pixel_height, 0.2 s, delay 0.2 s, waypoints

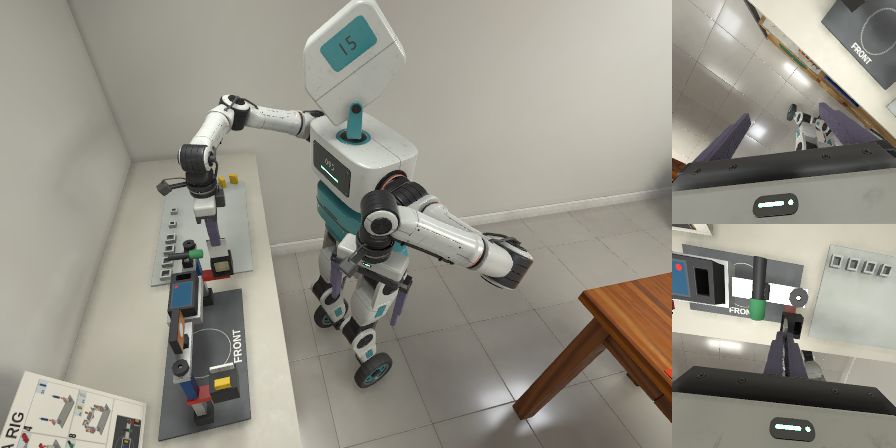R -302 700 698, -1 100 -1, -25 0 97, 5. L 89 640 456, 0 100 0, -88 0 48, 128. Base. Camera 989, 3 67 74, 100 -4 0

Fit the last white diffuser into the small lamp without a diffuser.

R216246262499500500495 L364303348 B500500500
